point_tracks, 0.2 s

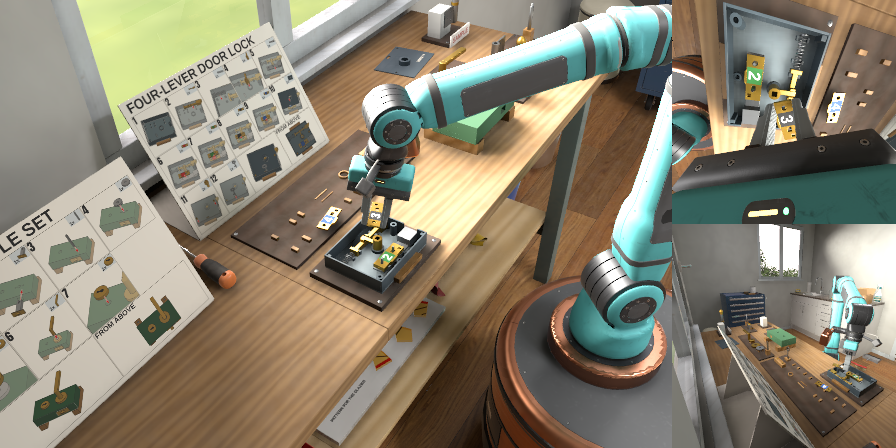R 71 -10 1236, -8 74 67, -98 -19 9, 24. Camera 1737, -5 -75 -65
0: (381.9, 166.1, 1.156)
1: (385.3, 219.8, 1.234)
2: (362.1, 215.4, 1.238)

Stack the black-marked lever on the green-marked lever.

0: (380.3, 188.2, 1.127)
1: (384.3, 242.4, 1.202)
2: (374.4, 238.8, 1.210)
